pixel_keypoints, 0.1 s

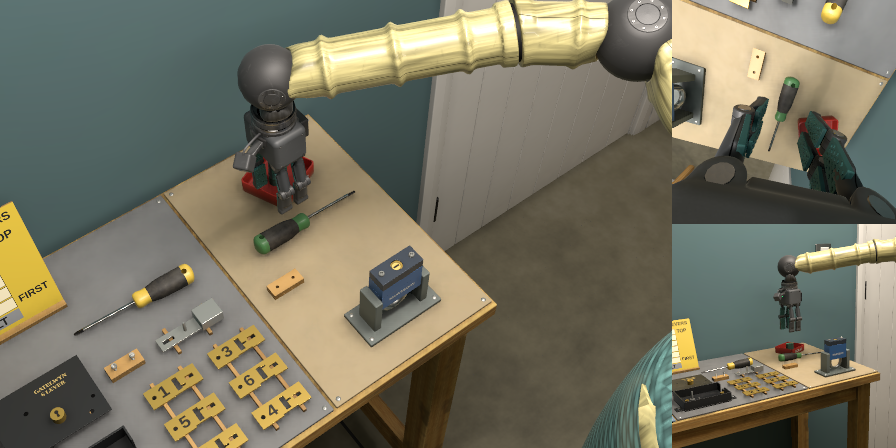R -86 -59 1436, 1 59 81, -62 -63 47, 51. Camera 1262, 0 -59 -80

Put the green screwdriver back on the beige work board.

R437341482455443483428401483
